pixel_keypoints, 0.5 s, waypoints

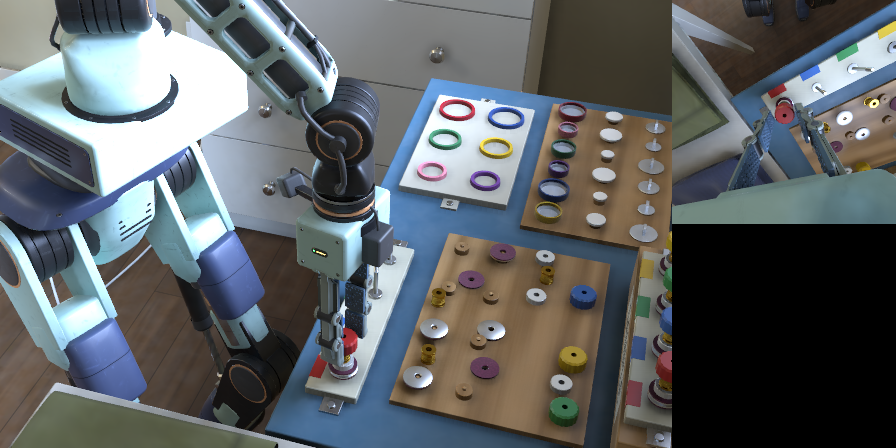R 9 123 1126, 1 79 61, 52 -53 67, 40. Base. Camera 873, 0 -78 -62

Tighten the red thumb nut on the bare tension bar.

R506540500498677506515646494 B499500500
